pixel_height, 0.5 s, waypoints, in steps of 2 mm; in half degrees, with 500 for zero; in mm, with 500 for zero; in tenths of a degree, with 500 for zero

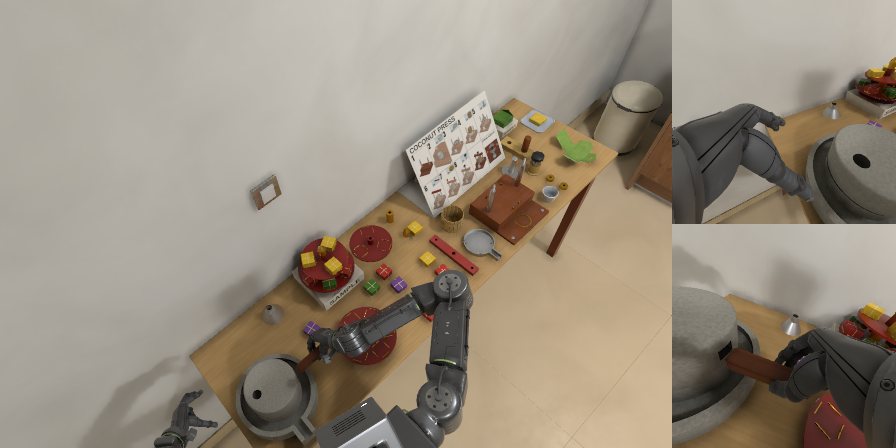R -215 1361 494, -33 91 -26, -60 1 80, 19, tips 12 22 104, 20 53 106, 5 55 105, -9 36 47, -18 35 43. L -495 1272 319, 49 79 36, 58 2 -82, 81, tips 13 10 103, 20 -88 105, 6 -89 105, -9 -34 55, -19 -33 49. Base. Camera 2257, -9 81 57, 99 11 0

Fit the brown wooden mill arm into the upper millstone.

R314353447500501500485t502517495i498490497m500493497r500500500l500500500 L205408493500500500500t500499500i501498499m500500500l501500499
